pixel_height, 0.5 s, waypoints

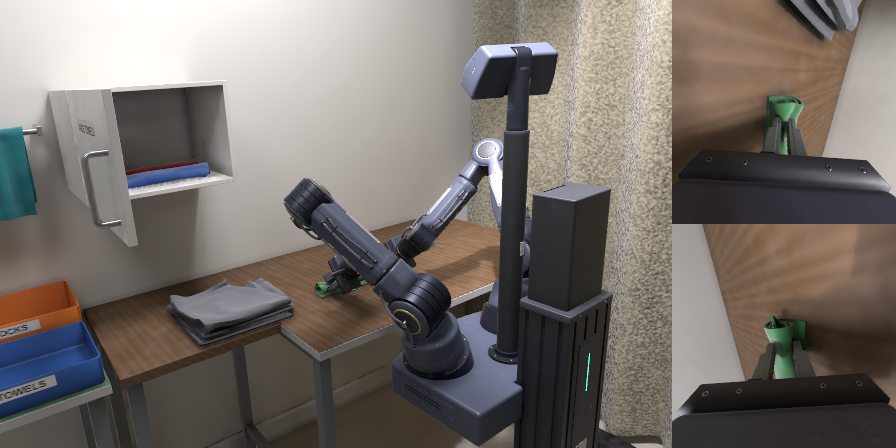R 130 632 1611, -45 64 62, 37 77 -52, 25. L -51 632 1477, -46 63 63, -37 -78 51, 8. Base. Camera 665, -2 28 96, 100 6 0

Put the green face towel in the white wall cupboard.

R388264044487500490500 L330284033500500500498 B500500500
